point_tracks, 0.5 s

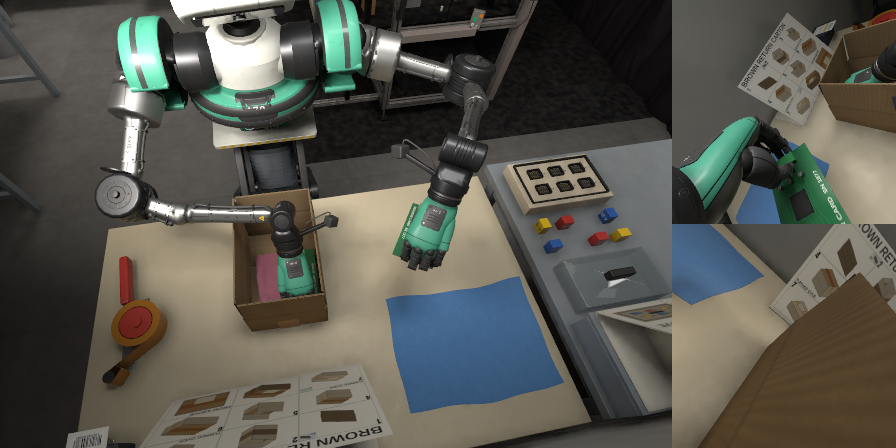R -76 169 915, -1 52 85, 22 83 -51, 28, tips 15 25 124, 20 68 126, 4 68 125, -12 68 122, -27 71 109. L 152 56 748, 0 51 86, 45 -77 46, 11, tips 15 -34 124, 21 -60 126, 4 -60 125, -13 -59 121, -27 -57 109. Base. Camera 1711, 0 -51 -86
0: (300.6, 271.9, 0.813)
1: (302.3, 283.1, 0.927)
2: (305.8, 301.2, 0.903)
3: (0.015, 0.025, 0.124)
4: (0.020, 0.068, 0.126)
5: (0.004, 0.068, 0.125)
6: (-0.012, 0.068, 0.122)
7: (-0.027, 0.071, 0.109)
10: (423.1, 219.7, 0.646)
11: (413.9, 244.9, 0.755)
12: (408.5, 257.3, 0.741)
13: (0.015, -0.034, 0.124)
14: (0.021, -0.060, 0.126)
15: (0.004, -0.060, 0.125)
16: (-0.013, -0.059, 0.121)
17: (-0.027, -0.057, 0.109)
base: (0.000, 0.000, 0.000)

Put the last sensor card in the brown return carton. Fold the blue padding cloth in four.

0: (296.9, 255.2, 0.756)
1: (299.3, 269.3, 0.870)
2: (303.0, 288.3, 0.846)
4: (0.020, 0.067, 0.126)
7: (-0.028, 0.070, 0.109)
10: (423.1, 219.6, 0.645)
11: (413.0, 247.0, 0.753)
12: (409.5, 255.0, 0.744)
13: (0.015, -0.057, 0.116)
14: (0.020, -0.047, 0.121)
15: (0.004, -0.056, 0.124)
16: (-0.013, -0.057, 0.120)
